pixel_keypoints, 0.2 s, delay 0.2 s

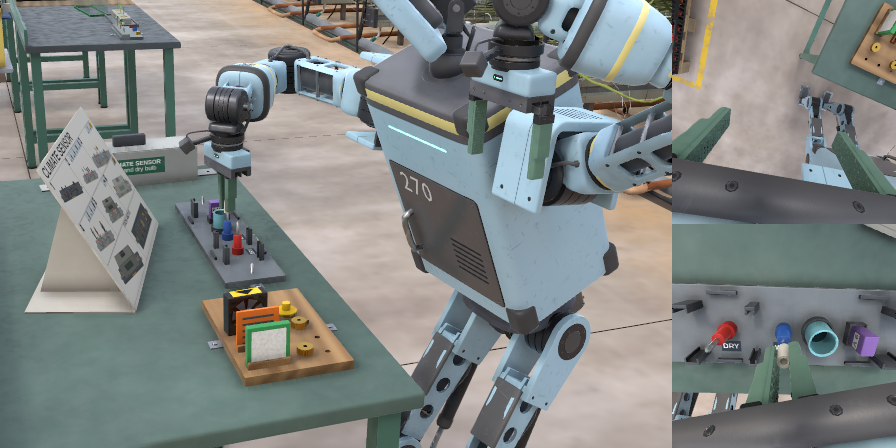R -223 -42 1906, -4 93 36, -59 -32 74, 12. L 221 -88 1215, -3 93 36, -51 -33 80, 110. Base. Camera 754, 4 -93 -36

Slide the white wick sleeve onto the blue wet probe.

R391392502394478503388472501 L676263500 B500500500
